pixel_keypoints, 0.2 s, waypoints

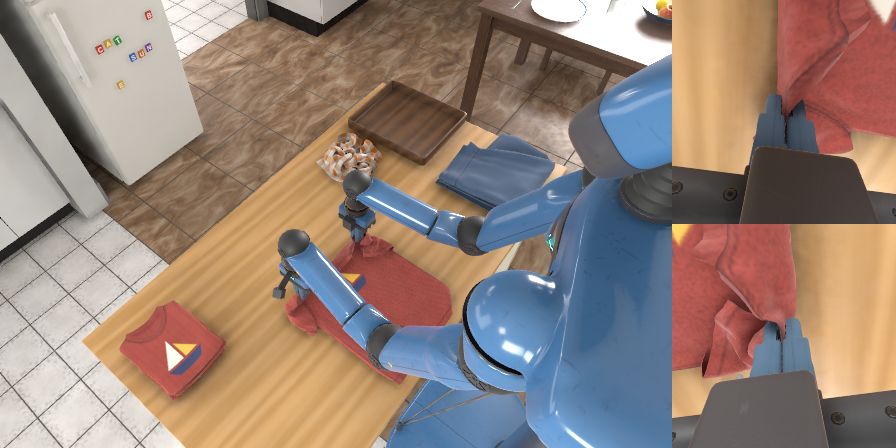R 61 33 1424, 3 60 80, -77 -49 40, 5. L -90 183 1315, 4 60 80, 77 49 -40, 6. Base. Camera 1213, -2 -60 -80

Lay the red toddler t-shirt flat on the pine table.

R516475508520516507515512504 L458562508468603504459594507 B500500500
